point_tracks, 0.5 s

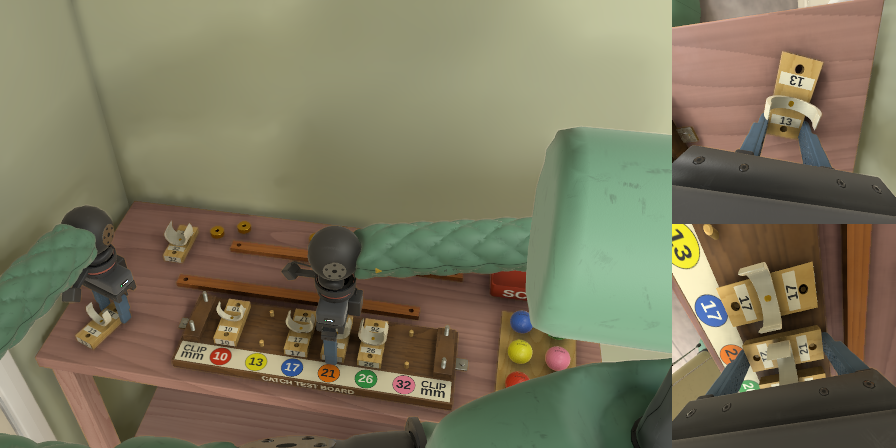R 2 201 1248, 2 74 67, 19 -66 73, 95. L -425 167 1324, 2 74 67, -86 -33 39, 41. Base. Camera 1022, -1 -74 -67
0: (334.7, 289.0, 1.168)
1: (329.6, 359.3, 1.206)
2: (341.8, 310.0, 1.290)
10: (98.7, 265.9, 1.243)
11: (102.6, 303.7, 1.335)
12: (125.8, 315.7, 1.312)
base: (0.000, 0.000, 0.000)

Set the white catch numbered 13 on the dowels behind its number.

0: (334.5, 289.7, 1.168)
1: (328.6, 362.8, 1.203)
2: (342.1, 308.2, 1.295)
10: (98.7, 265.9, 1.243)
11: (104.3, 304.5, 1.334)
12: (124.0, 314.8, 1.313)
